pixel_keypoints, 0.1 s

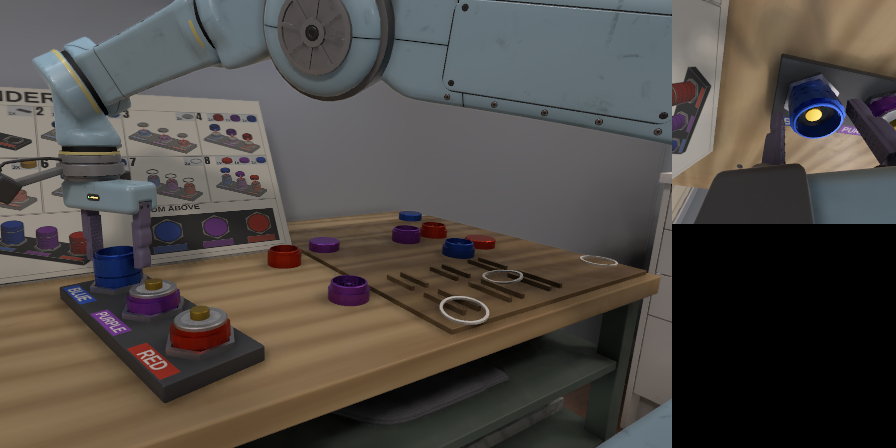R -289 32 531, -3 98 21, 93 10 -34, 62. Base. Camera 206, 2 -98 -21

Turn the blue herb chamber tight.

R247391472219545437292543510 B500500500
